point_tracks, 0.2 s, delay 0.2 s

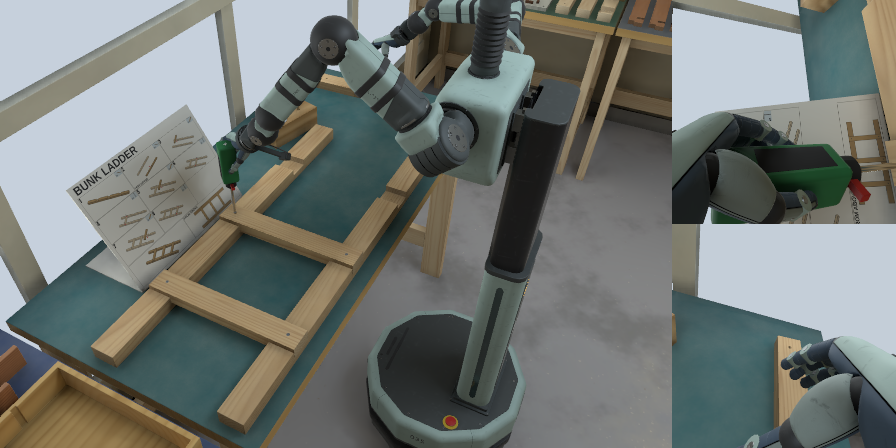R 125 -528 1973, -36 85 38, -62 -52 58, 77, tips 13 -5 105, 18 84 105, 3 84 106, -11 85 102. L -263 -148 1496, -47 71 52, 29 68 -67, 36, tips 12 -20 105, 21 -69 106, 4 -69 106, -12 -94 100. Base. Camera 1102, 0 -74 -67
0: (387.0, 27.9, 1.928)
1: (382.7, 68.9, 1.945)
2: (363.3, 58.1, 2.002)
3: (0.013, -0.005, 0.105)
4: (0.018, 0.084, 0.105)
5: (0.003, 0.084, 0.106)
6: (-0.011, 0.085, 0.102)
10: (249.1, 125.8, 1.434)
11: (231.9, 170.9, 1.477)
12: (228.2, 157.2, 1.515)
13: (0.012, -0.020, 0.105)
14: (0.021, -0.069, 0.106)
15: (0.004, -0.069, 0.106)
16: (-0.012, -0.094, 0.100)
base: (0.000, 0.000, 0.000)

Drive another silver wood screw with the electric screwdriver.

0: (386.7, 28.0, 1.928)
1: (382.4, 68.9, 1.946)
2: (363.0, 58.3, 2.002)
10: (249.0, 129.1, 1.438)
11: (231.5, 172.0, 1.487)
12: (228.9, 162.0, 1.515)
13: (0.016, -0.056, 0.089)
14: (0.019, -0.050, 0.103)
15: (0.004, -0.055, 0.104)
16: (-0.011, -0.092, 0.101)
